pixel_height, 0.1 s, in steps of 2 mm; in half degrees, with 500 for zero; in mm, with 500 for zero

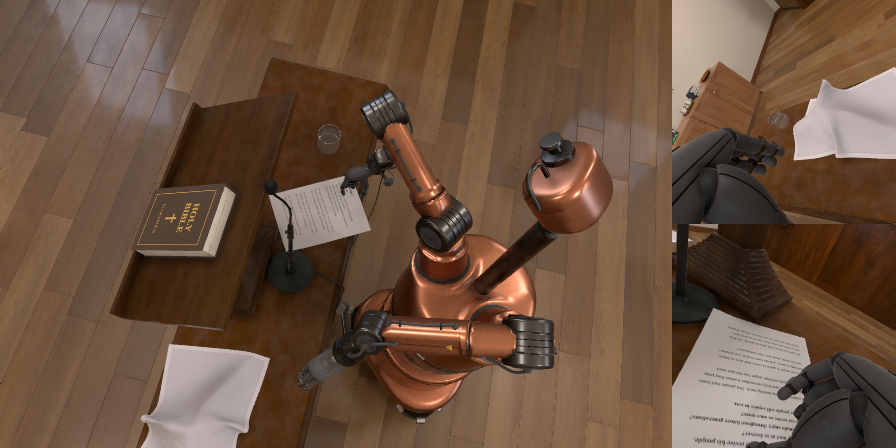R 168 1619 758, -6 90 -42, -99 0 15, 28, tips 12 12 104, 12 68 106, 5 36 62, -8 34 55. L 57 1332 183, 0 100 0, 85 0 53, 81, tips 13 10 103, 18 -89 104, 3 -89 105, -11 -90 102. Camera 2467, 7 93 37, 100 -7 0

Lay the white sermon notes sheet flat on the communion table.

R345197412500482500509t500494500i500506500m500500500r500500500 L318366567500500500500
